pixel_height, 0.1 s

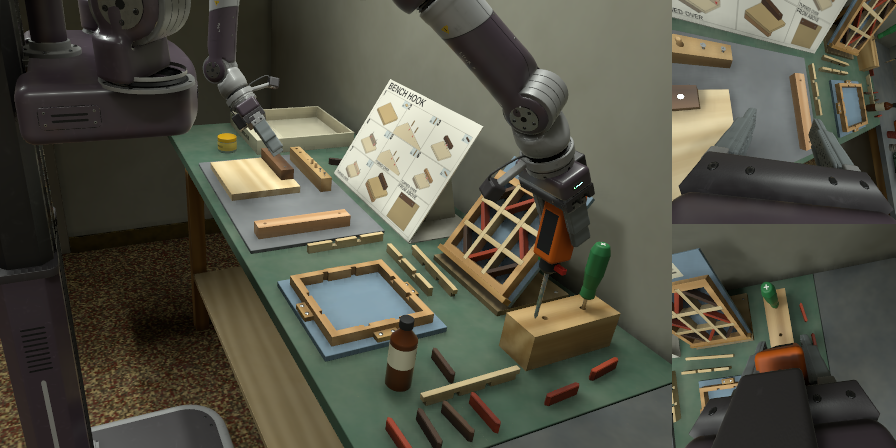R 364 381 778, 45 87 20, 42 -1 -91, 46. L -112 485 1328, 62 72 -32, 6 -45 -89, 75. Base. Camera 637, 3 45 89, 100 -6 0

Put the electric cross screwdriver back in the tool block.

R573219256500500500490 L274147152500500500500
